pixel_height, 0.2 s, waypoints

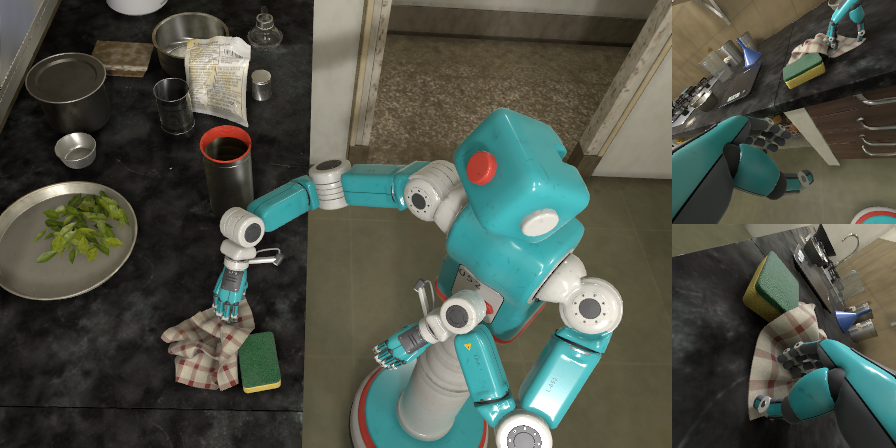R -116 990 531, 0 100 -2, -24 -2 -97, 38, tips 10 7 82, 14 55 83, 3 55 83, -8 56 80, -18 56 72. L 155 940 441, -20 94 28, 82 0 58, 36, tips 10 -8 82, 14 -54 83, 3 -54 83, -8 -55 80, -19 -56 72. Camera 1004, 5 80 59, 100 -7 0

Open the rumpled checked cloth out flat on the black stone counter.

R237308008500500500499t500500500i500501500m500500500r500501500 L388344063t500501500i500501500m500500500r500500500
